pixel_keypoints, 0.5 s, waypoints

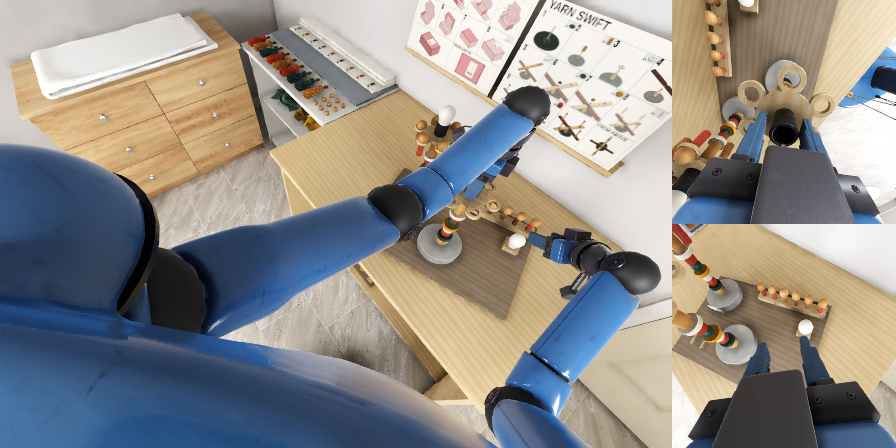R 522 36 722, 4 -22 97, 100 5 -3, 44. L 344 -92 713, 0 53 85, -60 68 -42, 48. Base. Camera 874, 0 -53 -85

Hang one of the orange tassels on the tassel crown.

R743543500 L667371455639444458644415465 B500500500
